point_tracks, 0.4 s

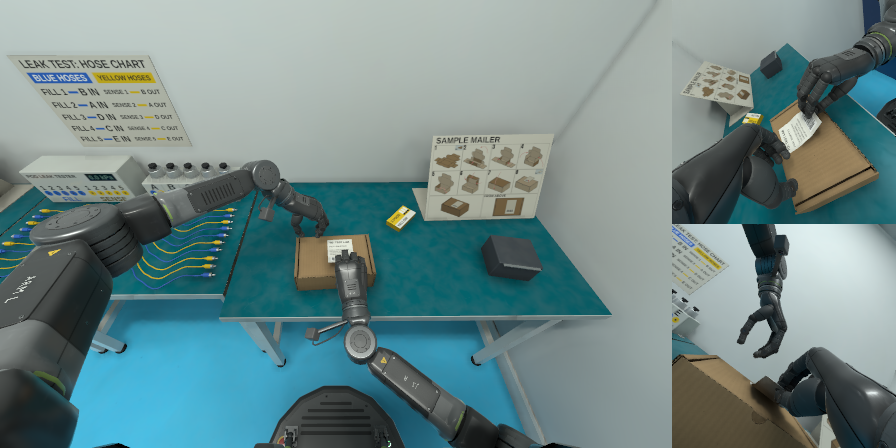R 15 103 672, -6 -28 96, -10 -95 -28, 0, tips 15 43 124, 20 54 125, 5 53 124, -13 49 120, -28 52 109. L -75 27 700, -4 67 74, -99 5 -10, 29, tips 15 -25 124, 21 -69 125, 4 -69 125, -13 -70 122, -28 -72 109. Base. Head 0 47. Camera 676, 0 -67 -74
0: (344.6, 282.7, 0.557)
1: (340.9, 263.7, 0.675)
2: (340.2, 257.1, 0.669)
3: (0.015, 0.043, 0.124)
4: (0.020, 0.054, 0.125)
5: (0.005, 0.053, 0.124)
6: (-0.013, 0.049, 0.120)
7: (-0.028, 0.052, 0.109)
10: (306.8, 201.6, 0.611)
11: (300.2, 232.8, 0.698)
12: (317.5, 231.9, 0.702)
13: (0.015, -0.025, 0.124)
14: (0.021, -0.069, 0.125)
15: (0.004, -0.069, 0.125)
16: (-0.013, -0.070, 0.122)
17: (-0.028, -0.072, 0.109)
base: (0.000, 0.000, 0.000)
head: (-0.001, 0.820)

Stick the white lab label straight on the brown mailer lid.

0: (344.5, 282.8, 0.556)
1: (340.8, 263.8, 0.674)
2: (340.1, 257.2, 0.669)
3: (0.015, 0.059, 0.118)
4: (0.020, 0.043, 0.120)
5: (0.004, 0.047, 0.121)
10: (314.1, 202.0, 0.617)
11: (307.0, 233.4, 0.702)
12: (324.1, 232.4, 0.707)
13: (0.015, -0.024, 0.124)
17: (-0.027, -0.073, 0.110)
